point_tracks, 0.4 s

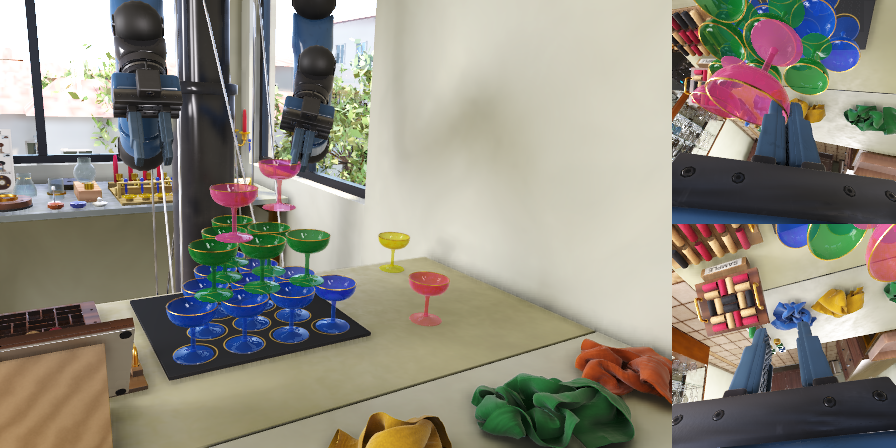R -265 -101 769, 20 94 -27, 90 -7 43, 28. L -67 -113 972, -13 92 -38, 97 20 15, 7. Base. Camera 1070, 4 -97 -24
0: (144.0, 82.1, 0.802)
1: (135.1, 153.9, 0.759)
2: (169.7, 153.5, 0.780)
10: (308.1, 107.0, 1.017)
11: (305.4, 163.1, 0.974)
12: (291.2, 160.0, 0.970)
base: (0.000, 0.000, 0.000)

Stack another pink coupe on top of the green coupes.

0: (143.9, 82.2, 0.802)
1: (135.1, 154.0, 0.759)
2: (169.7, 153.5, 0.780)
10: (280.5, 102.0, 0.991)
11: (270.6, 158.9, 0.947)
12: (259.3, 156.2, 0.946)
